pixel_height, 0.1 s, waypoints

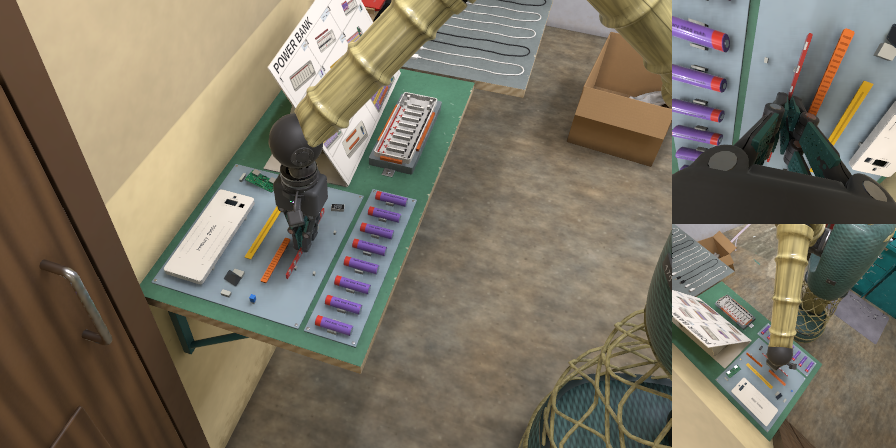R -85 888 777, 0 100 0, -93 -1 37, 3. Camera 926, -2 74 67, 100 3 0

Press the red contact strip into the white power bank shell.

R304232047500500501497
